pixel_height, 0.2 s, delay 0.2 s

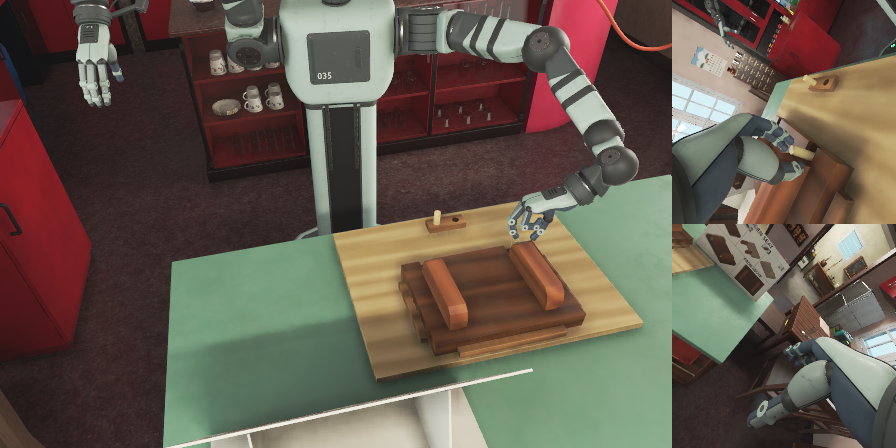R -454 441 931, 0 100 0, 2 0 -100, 81, tips 13 -10 103, 18 89 104, 3 90 105, -11 90 102. L 338 708 767, -24 96 -15, 97 23 -8, 24, tips 13 -21 105, 20 -58 105, 5 -58 105, -8 -34 55. Base. Camera 798, -3 65 76, 100 5 0

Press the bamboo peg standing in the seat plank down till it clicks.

R111088357500500500500 L524235083500500500499i500500500m500500500r500500499 B500500500
